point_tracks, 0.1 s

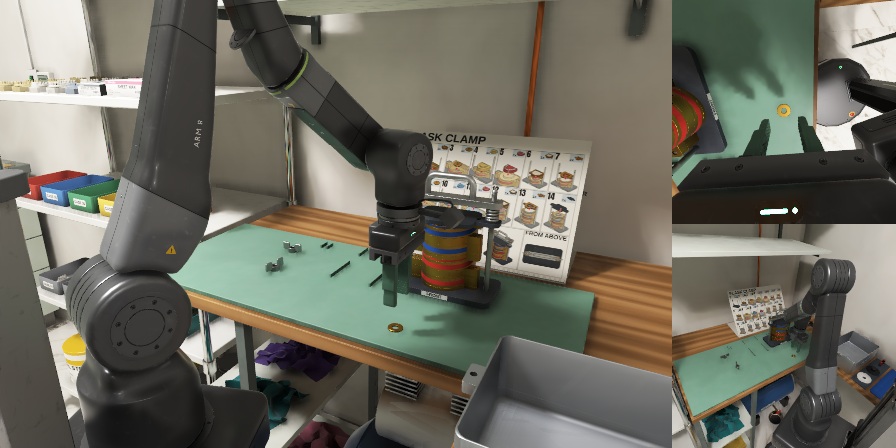R 99 111 798, 1 95 33, -51 29 -81, 40. Base. Camera 448, -2 -94 -33
0: (397.9, 221.5, 0.759)
1: (403.0, 284.2, 0.823)
2: (388.0, 298.9, 0.774)
base: (0.000, 0.000, 0.000)

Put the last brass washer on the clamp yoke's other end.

0: (397.7, 226.1, 0.762)
1: (403.0, 288.3, 0.825)
2: (388.0, 303.2, 0.777)
